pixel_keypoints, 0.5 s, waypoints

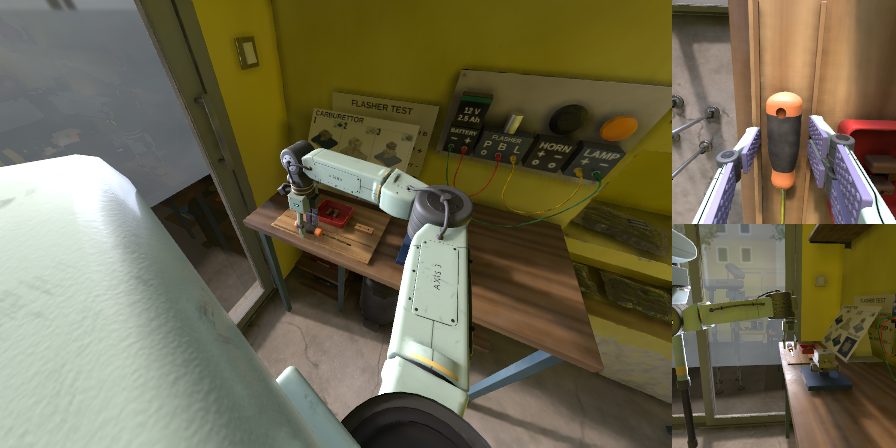R -94 7 742, 0 72 69, 43 -63 65, 50. Base. Camera 1351, 0 -72 -69

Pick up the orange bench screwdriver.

R467458499467508511474495488 B500500500
